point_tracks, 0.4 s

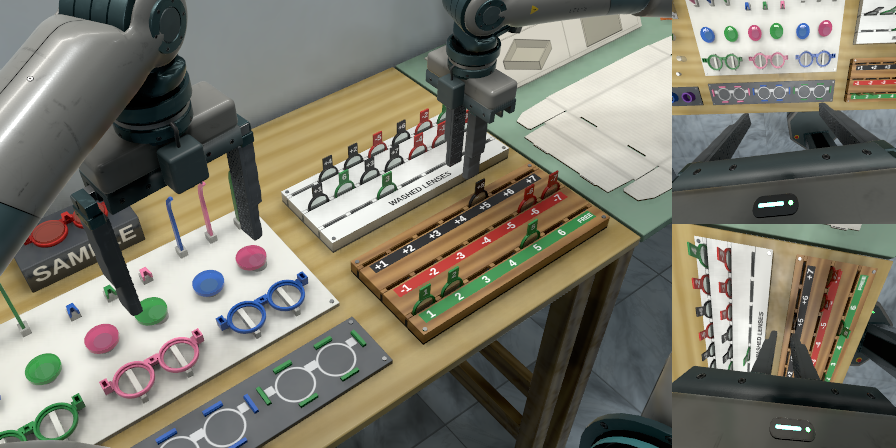R 187 -91 1074, 5 71 70, 57 55 -61, 26. L -138 35 698, 5 71 70, 75 -49 45, 128. Base. Camera 771, -5 -71 -70
0: (467.8, 94.0, 0.990)
1: (451.0, 154.1, 1.088)
2: (472.1, 169.7, 1.060)
10: (165.2, 163.2, 0.614)
11: (252.9, 221.6, 0.731)
12: (124.1, 300.5, 0.665)
base: (0.000, 0.000, 0.000)

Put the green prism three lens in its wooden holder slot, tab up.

0: (393.6, 89.2, 1.003)
1: (383.6, 148.9, 1.101)
2: (402.6, 164.3, 1.073)
10: (163.6, 164.0, 0.614)
11: (251.8, 222.0, 0.731)
12: (123.1, 301.1, 0.665)
